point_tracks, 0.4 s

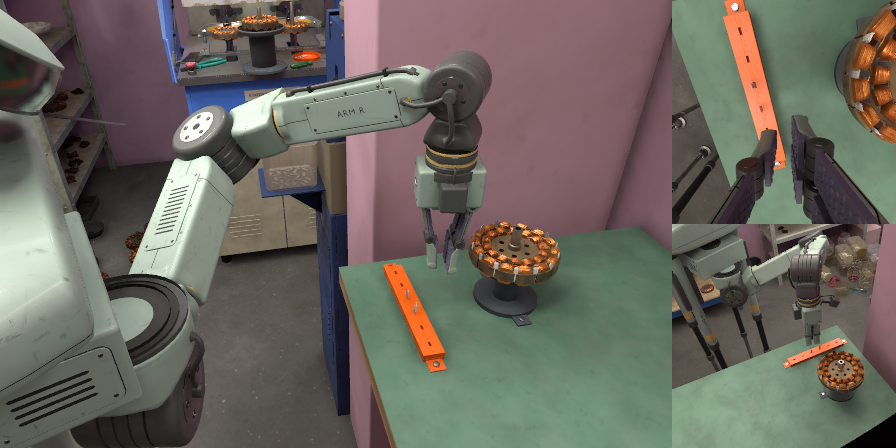R 150 45 723, 3 84 55, 100 -1 -5, 12. Camera 557, -3 -84 -54
0: (447.6, 180.4, 0.658)
1: (428.9, 254.6, 0.724)
2: (451.5, 254.5, 0.722)

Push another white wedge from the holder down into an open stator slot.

0: (422.7, 222.1, 0.692)
1: (407.1, 291.3, 0.754)
2: (427.8, 288.6, 0.758)
